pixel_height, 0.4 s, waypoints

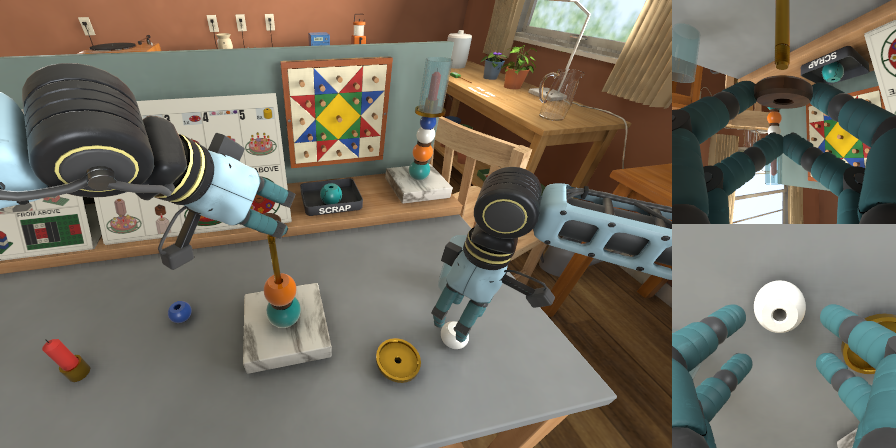R 200 430 311, -2 100 0, -68 -1 -73, 46, tips 19 -31 131, 19 31 131, -19 31 131, -19 -31 131. L -86 241 341, 38 71 59, -84 0 54, 29, tips 18 22 130, 19 -23 131, -19 -6 126, -19 5 126. Base. Head -11 38. Camera 504, 0 62 79, 100 0 0

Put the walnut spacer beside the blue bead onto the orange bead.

R458321055499500498499t500500500i500500500m500500500r500500500 L271215252500501499486t500481493i500531486m500511495r500489495 B500500500
